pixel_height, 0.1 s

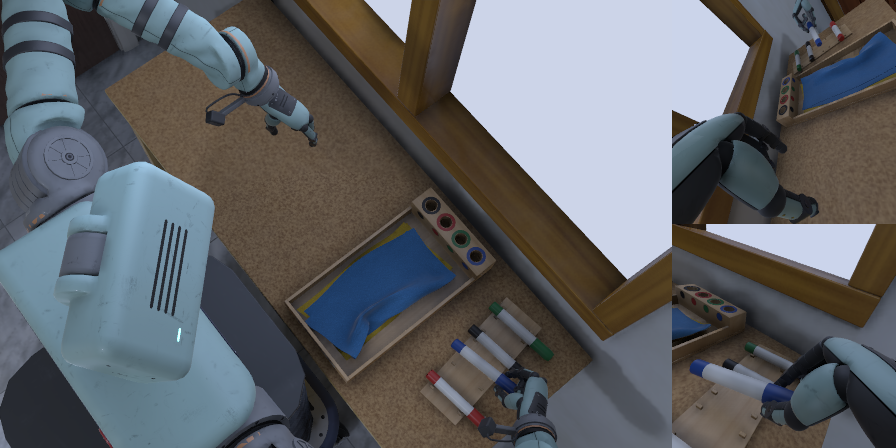R 276 1282 176, -36 86 36, 66 -4 75, 8, tips 12 24 105, 13 52 106, 6 38 53. L -70 1180 567, 0 100 0, -95 0 31, 37, tips 12 -6 105, 13 -73 106, 5 -36 62. Base. Camera 1352, 0 94 33, 100 0 0

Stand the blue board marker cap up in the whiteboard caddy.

R508374087496497491492t501512497i502489496m500500500 L292135173t500500500i500500500m500500500 B500500500
